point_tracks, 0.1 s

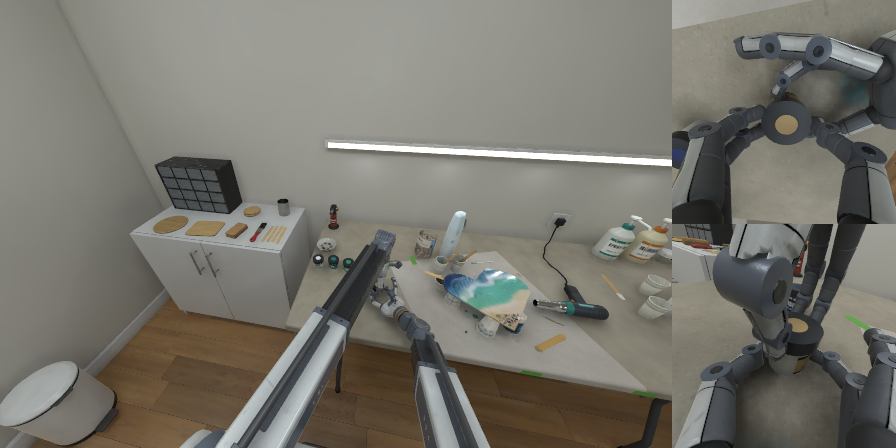R 174 287 960, -41 -29 87, 87 -42 27, 66, tips 0 -22 148, 12 89 138, -12 33 147. L 177 256 953, 0 82 57, -6 57 -82, 45, tips 0 35 145, 12 -27 146, -12 -27 146. Camera 807, 0 -82 -57
0: (393.4, 307.1, 0.856)
1: (367.2, 295.0, 0.948)
2: (383.7, 284.9, 0.971)
3: (0.000, -0.022, 0.148)
4: (0.012, 0.089, 0.138)
5: (-0.012, 0.033, 0.147)
10: (379.9, 263.0, 0.884)
11: (377.2, 289.4, 0.927)
12: (375.8, 277.3, 0.980)
13: (0.000, 0.035, 0.145)
14: (0.012, -0.027, 0.146)
15: (-0.012, -0.027, 0.146)

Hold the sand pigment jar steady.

0: (393.4, 307.1, 0.856)
1: (368.7, 294.1, 0.950)
2: (382.3, 285.8, 0.969)
3: (0.000, -0.009, 0.144)
5: (-0.012, 0.012, 0.142)
10: (380.0, 264.1, 0.888)
11: (374.4, 288.2, 0.940)
12: (378.8, 280.1, 0.975)
13: (0.000, 0.010, 0.138)
14: (0.012, -0.007, 0.140)
15: (-0.012, -0.007, 0.140)
